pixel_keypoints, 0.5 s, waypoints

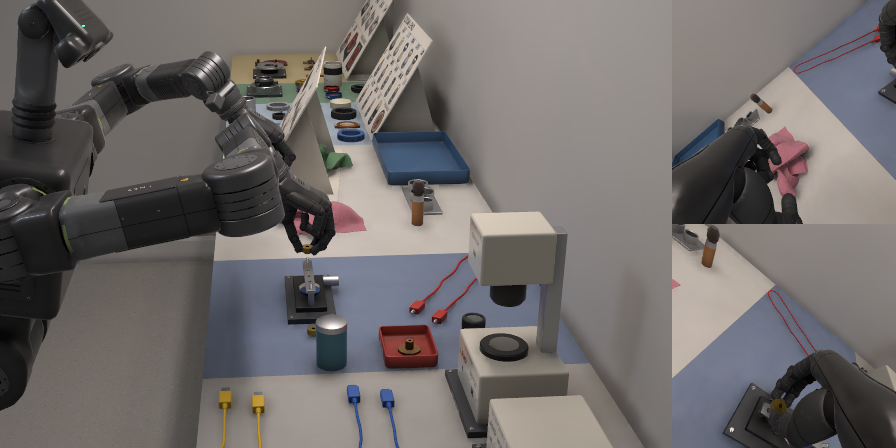R -49 37 1680, 0 93 37, 100 -3 7, 10, tips 15 32 124, 24 57 125, 6 57 125, -10 42 56, -22 42 51. L -139 -94 1888, 0 93 36, -100 3 -7, 22, tips 16 -21 107, 16 -73 108, 6 -43 74, -10 -40 66, -21 -39 59. Base. Camera 733, 0 -93 -37

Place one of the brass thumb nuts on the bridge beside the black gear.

R470437501465535501477535501t502515496i497491497m500493496r500500500l500500500 L426337500416427500441426500t500500500i500500500m501500500r500500500l500500499 B500500500
